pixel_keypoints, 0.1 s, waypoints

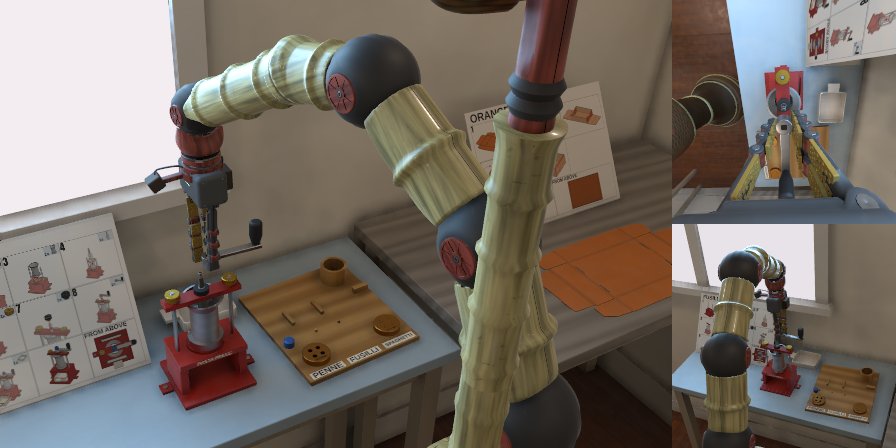R -222 53 1431, -2 84 54, -50 -48 72, 24. Camera 1118, 3 -83 -55

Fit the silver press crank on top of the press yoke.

R361459496368551502364543490
